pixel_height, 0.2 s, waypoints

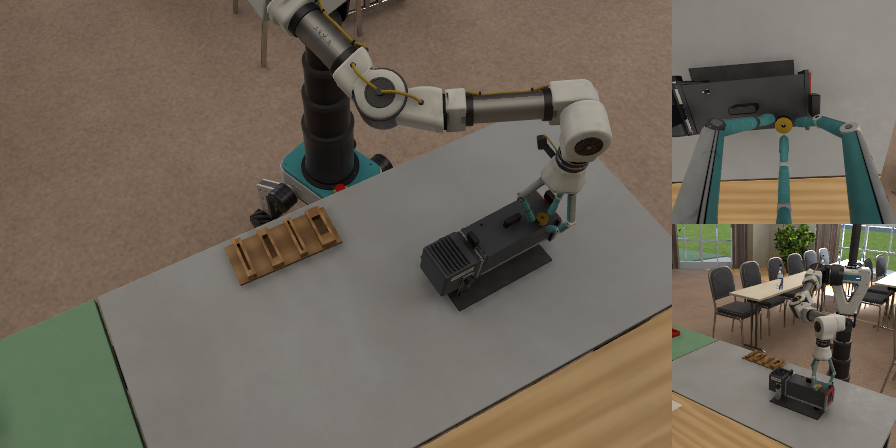R 413 1146 709, 0 100 0, 100 0 -10, 33, tips 0 -23 199, 16 17 198, -20 12 199. Base. Camera 1291, -2 85 52, 100 3 0

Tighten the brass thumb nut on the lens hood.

R542217145500431500499t500500500i503496501m500500500 B500500500
